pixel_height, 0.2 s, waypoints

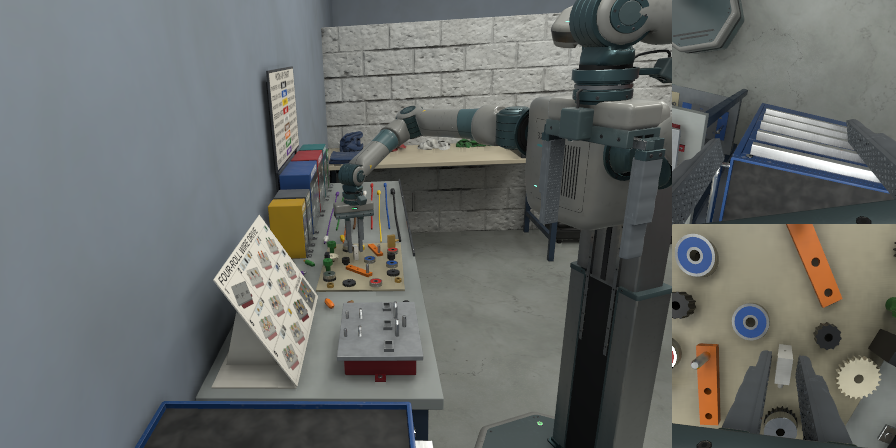R 32 635 1571, 0 100 0, -98 0 -18, 26. L 314 234 604, 0 100 0, 31 0 -95, 128. Base. Camera 684, -2 33 94, 100 5 0

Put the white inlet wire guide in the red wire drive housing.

R354247048501499500474 L586229449500500500500 B500500500
